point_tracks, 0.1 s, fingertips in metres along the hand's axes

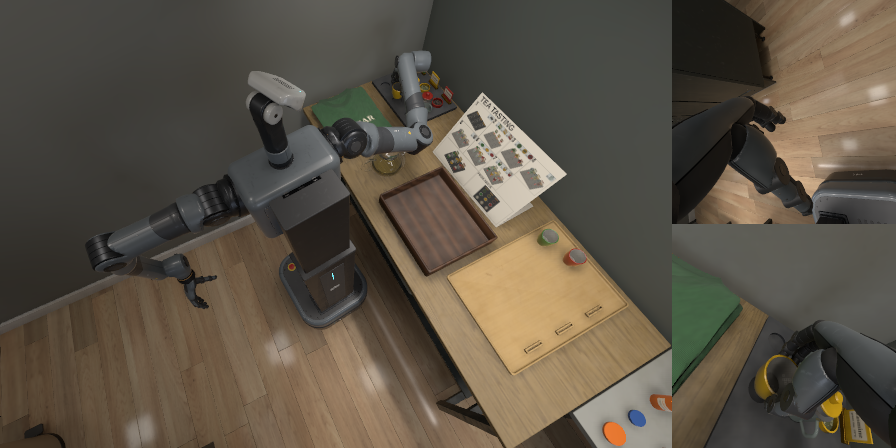R 288 -627 1436, 5 46 89, -32 -84 45, 50, tips 17 12 124, 27 80 125, 6 79 125, -13 42 57. L -549 283 1343, 54 22 81, 43 -90 -4, 96, tips 17 13 122, 29 -106 123, 6 -107 125, -18 -107 121. Base. Camera 2000, -4 -41 -91
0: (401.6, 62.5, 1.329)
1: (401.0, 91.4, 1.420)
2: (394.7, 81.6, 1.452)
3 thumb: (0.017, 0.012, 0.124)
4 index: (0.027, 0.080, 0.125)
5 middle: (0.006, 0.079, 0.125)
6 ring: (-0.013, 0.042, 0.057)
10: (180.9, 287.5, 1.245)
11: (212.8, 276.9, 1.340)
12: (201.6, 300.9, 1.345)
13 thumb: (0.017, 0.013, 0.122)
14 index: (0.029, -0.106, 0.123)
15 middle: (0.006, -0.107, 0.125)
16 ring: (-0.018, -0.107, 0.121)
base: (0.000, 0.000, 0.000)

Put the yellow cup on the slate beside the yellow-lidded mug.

0: (401.0, 66.2, 1.346)
1: (399.9, 93.4, 1.441)
2: (395.0, 85.6, 1.465)
3 thumb: (0.018, 0.028, 0.122)
4 index: (0.026, 0.071, 0.124)
5 middle: (0.006, 0.071, 0.123)
6 ring: (-0.013, 0.041, 0.057)
10: (180.9, 287.5, 1.245)
11: (212.8, 276.9, 1.340)
12: (201.5, 301.0, 1.345)
